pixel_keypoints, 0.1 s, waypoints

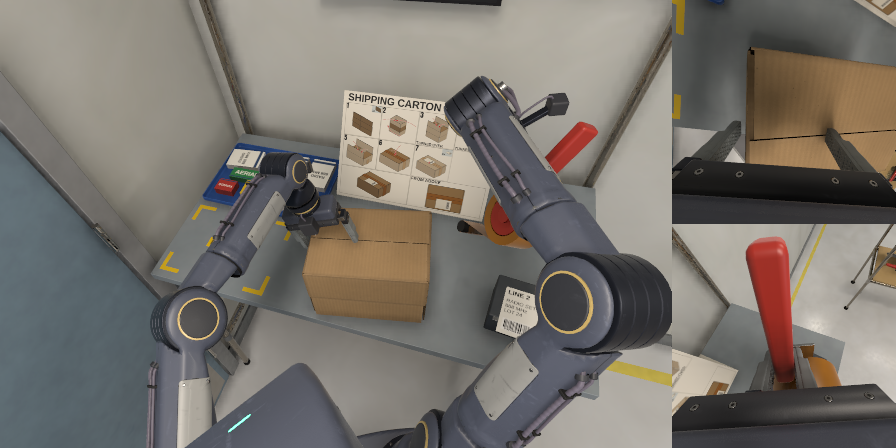R 355 -77 746, 70 39 60, 11 76 -63, 22. L -15 34 957, 37 59 72, 92 -12 -37, 109. Base. Camera 1832, -10 -60 -79

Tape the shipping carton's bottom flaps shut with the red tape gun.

R651416499681431501689441520 L471472502518518505468526500 B501499500
